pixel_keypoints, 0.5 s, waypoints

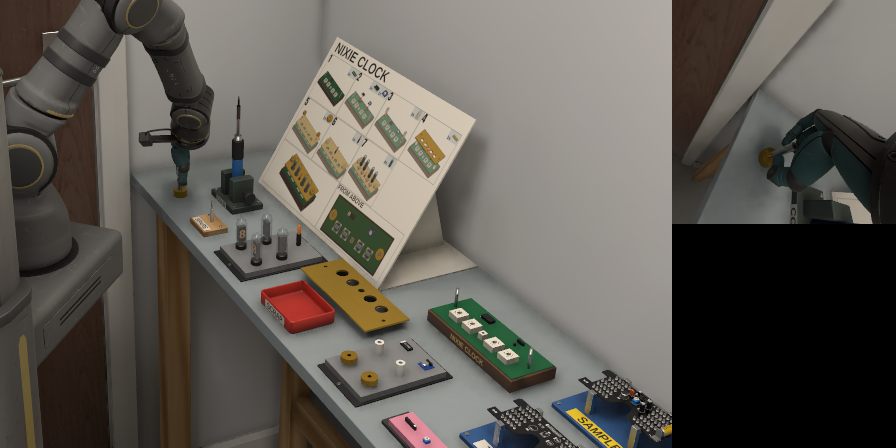R -275 -76 1921, -6 88 46, -18 -47 87, 8, tips 14 25 91, 15 53 92, 5 37 59. Camera 1659, 6 -89 -46

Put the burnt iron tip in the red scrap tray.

R355215461356319463355312461t500500500i500500500m500500503
